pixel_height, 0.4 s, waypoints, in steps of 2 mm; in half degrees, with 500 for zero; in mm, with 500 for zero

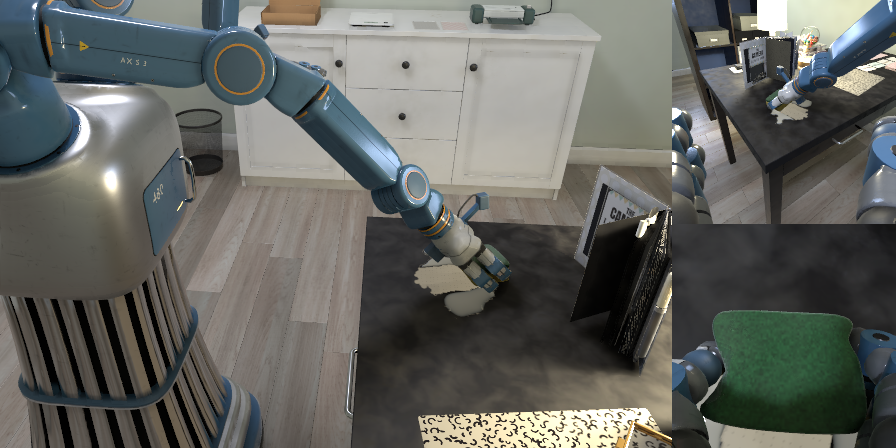R 258 572 794, 71 70 7, 20 -9 -98, 71, tips 0 -47 115, 16 46 118, -13 47 117. L -84 345 1069, 76 13 -64, -63 -8 -77, 115, tips 0 72 116, 15 -71 117, -15 -71 117. Camera 1357, 0 53 85, 100 0 0

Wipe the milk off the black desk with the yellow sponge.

R448260391500501500485t500503500i500496500m498496500 L291084506
